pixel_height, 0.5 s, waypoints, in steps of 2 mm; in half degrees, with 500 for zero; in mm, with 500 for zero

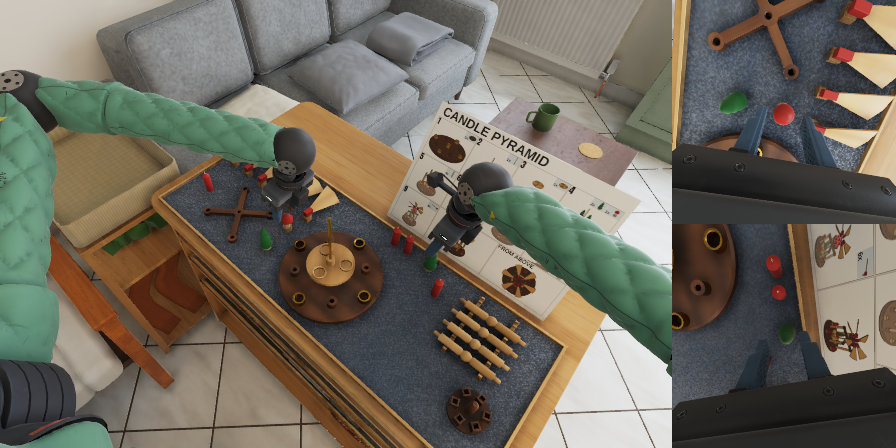R 225 706 496, -16 98 13, 64 0 77, 37. L -105 727 604, -16 98 13, 64 0 76, 42. Camera 1566, 1 79 61, 100 -2 0

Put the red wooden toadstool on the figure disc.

R436243430 L286217404500500500500
